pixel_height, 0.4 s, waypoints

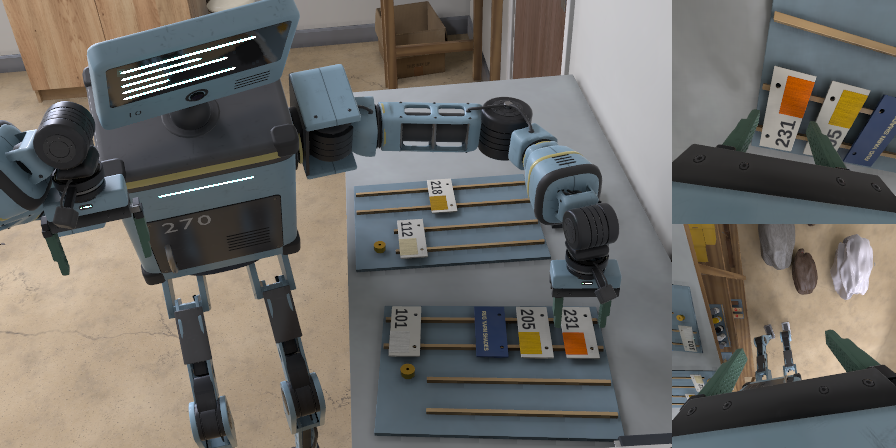R -408 725 939, 0 100 0, -97 0 -24, 110. L 344 1039 1064, 1 100 0, -100 1 10, 66. Base. Camera 1088, -5 59 80, 100 9 0

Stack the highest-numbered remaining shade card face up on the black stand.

R105256363 L577329023500501500500 B500500500
